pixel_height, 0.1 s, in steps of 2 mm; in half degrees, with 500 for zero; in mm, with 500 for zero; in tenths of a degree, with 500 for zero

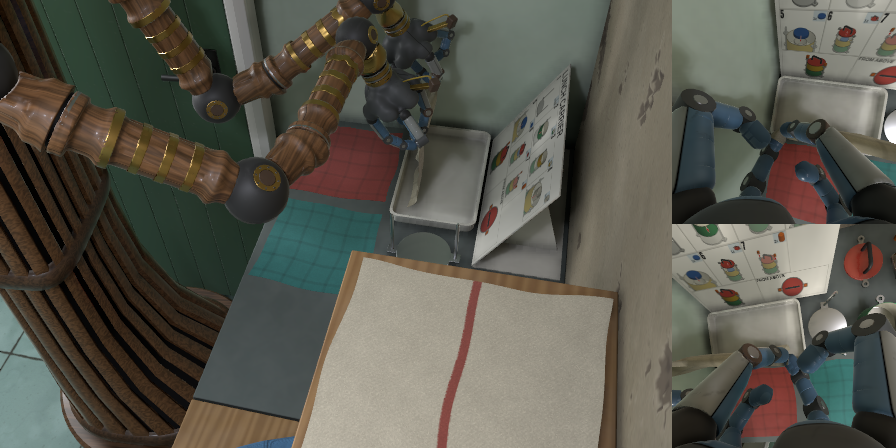R 105 1110 1204, 42 91 -6, -85 37 -38, 0, tips 0 -4 175, 34 0 132, 1 12 178, -34 0 132. L 157 1110 1409, 45 89 9, 57 -20 -79, 0, tips 0 6 176, 34 0 132, -1 -10 177, -34 0 132. Base. Camera 2155, -5 75 66, 100 6 0

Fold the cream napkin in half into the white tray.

R422144516500500500500t500506497i500500500m499487492r500500500 L438083516500500499501t500493496i500500500m501510494r500500501 B500500500
